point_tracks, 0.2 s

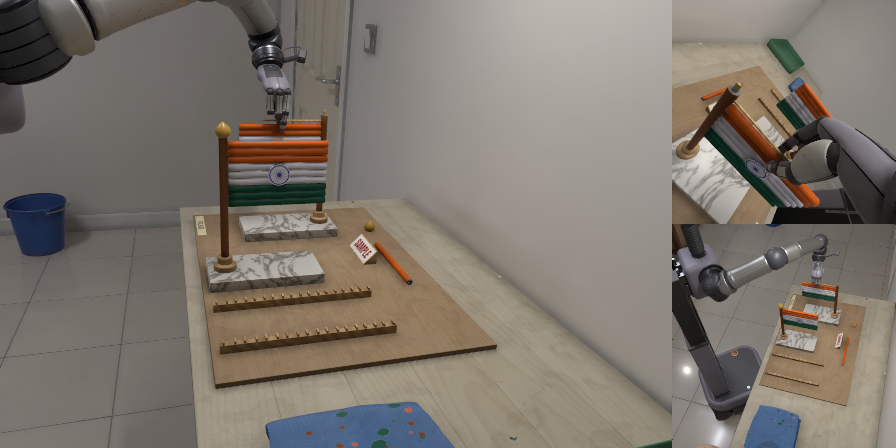R -113 -205 1052, -4 92 38, 32 37 -87, 2, tips 12 32 105, 13 55 106, 5 37 61, -9 34 54. Base. Camera 1257, 6 -92 -37
0: (279.3, 60.6, 1.006)
1: (278.3, 121.1, 1.061)
2: (280.7, 123.3, 1.042)
3: (0.012, 0.032, 0.105)
4: (0.013, 0.055, 0.106)
5: (0.005, 0.037, 0.061)
6: (-0.009, 0.034, 0.054)
base: (0.000, 0.000, 0.000)

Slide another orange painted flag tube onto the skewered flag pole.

0: (279.3, 60.7, 1.005)
1: (278.1, 121.0, 1.063)
2: (281.1, 123.7, 1.040)
3: (0.012, 0.028, 0.105)
4: (0.013, 0.059, 0.106)
